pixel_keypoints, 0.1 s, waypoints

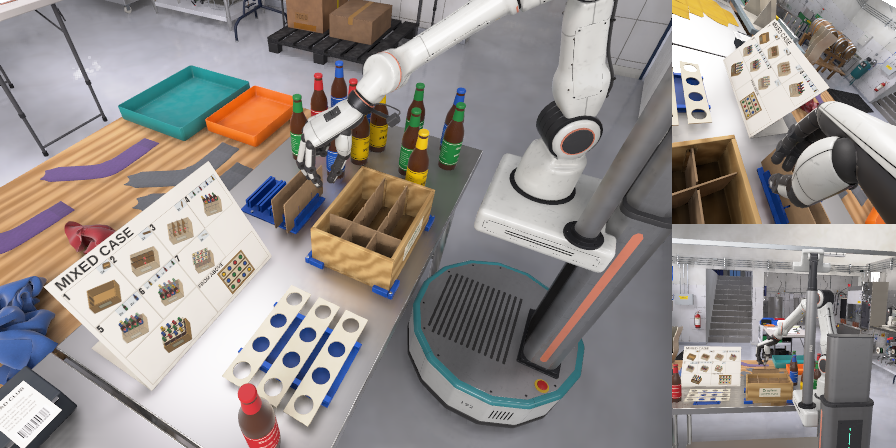R -29 -118 1041, -7 73 68, -97 12 -22, 13, tips 22 49 177, 33 84 178, 9 84 178, -14 57 93, -30 55 85. Base. Camera 859, 0 -70 -71

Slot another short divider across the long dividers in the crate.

R478355512481416511471416516t499501499i500499499m500500500r500500500l500500500 B500499500
